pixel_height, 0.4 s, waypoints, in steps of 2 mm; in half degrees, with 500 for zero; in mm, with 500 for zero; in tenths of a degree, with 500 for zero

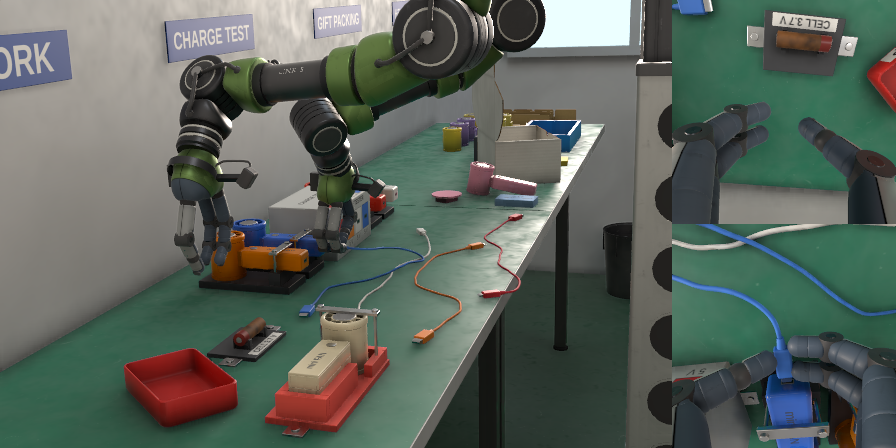R -15 420 1491, -2 100 2, -38 1 -93, 9, tips 0 -14 128, 12 12 130, -12 12 130. L -197 347 1220, 1 100 0, -35 1 -94, 24, tips 0 21 146, 12 -20 146, -12 -21 147. Base. Camera 1263, -1 24 97, 100 5 0

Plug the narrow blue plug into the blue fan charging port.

R333248422500500500491t500505497i500495497m500495498 L204258458500500501499t500499500i500500501m500500500 B500500500
